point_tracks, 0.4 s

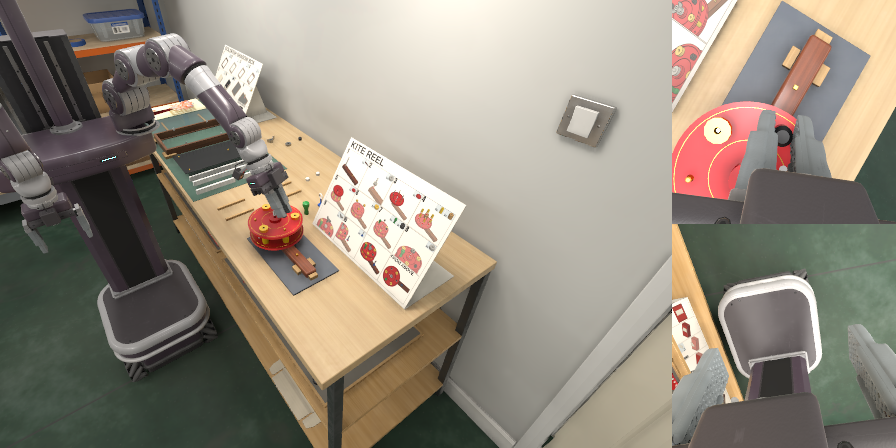R -721 40 976, 0 77 63, -80 37 -46, 94. L -142 -36 987, 38 85 37, -55 53 -65, 15. Base. Camera 755, 0 -77 -64
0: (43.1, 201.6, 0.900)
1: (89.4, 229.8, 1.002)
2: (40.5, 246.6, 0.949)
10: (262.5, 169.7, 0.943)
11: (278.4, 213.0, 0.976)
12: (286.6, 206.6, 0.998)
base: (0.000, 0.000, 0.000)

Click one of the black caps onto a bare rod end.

0: (43.4, 202.8, 0.898)
1: (89.7, 230.9, 1.001)
2: (40.8, 247.7, 0.948)
10: (263.3, 171.2, 0.942)
11: (280.9, 213.1, 0.980)
12: (285.7, 209.3, 0.993)
base: (0.001, 0.000, 0.000)
